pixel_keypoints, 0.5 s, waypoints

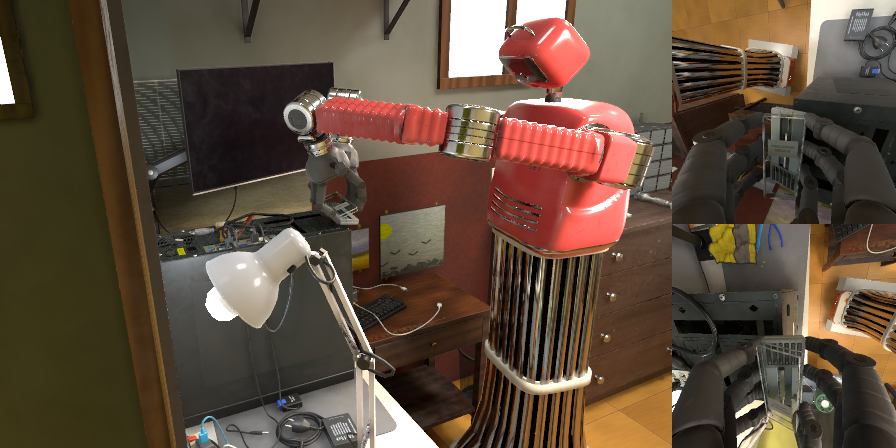R -5 -43 1230, -10 97 20, 91 1 41, 39, tips 19 -28 146, 18 28 146, -18 28 146, -18 -28 146. L 19 -33 1161, 33 83 45, -86 47 -22, 39, tips 19 28 146, 18 -28 146, -18 -28 146, -18 28 146. Camera 758, -3 -95 -31

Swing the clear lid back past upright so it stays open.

R488401488481478498499474491t500528489i500464485m500463484r500539481 L480414495492490497508476494t499474491i499539482m499539482r499463485
